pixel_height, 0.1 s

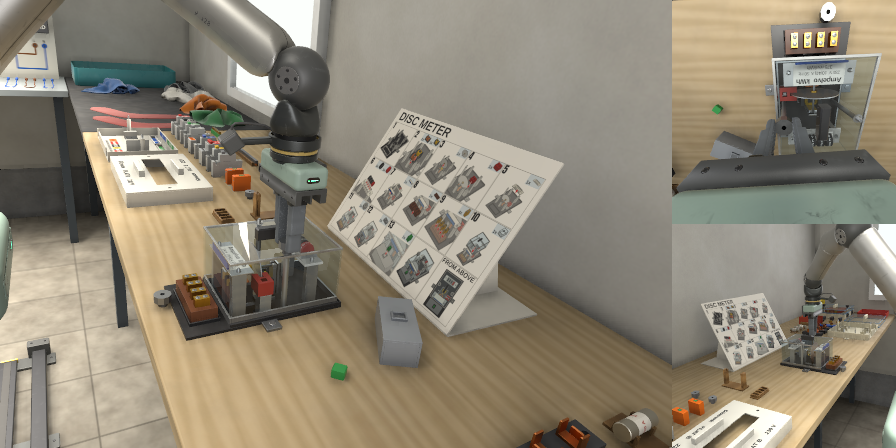R -40 290 632, 0 100 0, -53 -1 85, 23. Base. Camera 414, 4 38 92, 99 -10 0

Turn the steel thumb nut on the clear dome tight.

R287239124500500500510 B500500500
